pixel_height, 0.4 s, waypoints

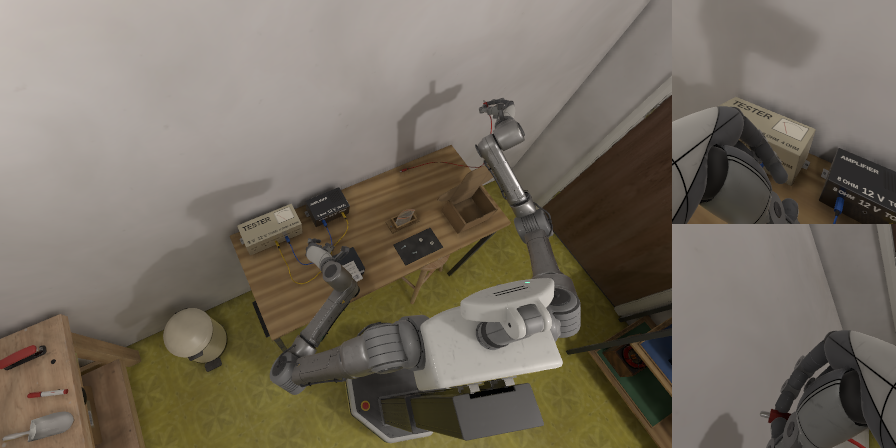R 586 1009 976, -44 52 73, 86 0 51, 0, tips 18 38 122, 21 58 123, 7 49 67, -12 47 60. L -1 1321 552, 24 73 63, 94 -1 -35, 7, tips 17 -33 122, 18 -68 124, 7 -46 80, -11 -43 71. Base. Camera 1521, 3 90 43, 100 -4 0

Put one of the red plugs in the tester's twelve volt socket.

R468120485496497498500t501521490i502480486m500499500r500499500 L322242201500500500499t500501500i500500500m500500500r500500500 B500500500
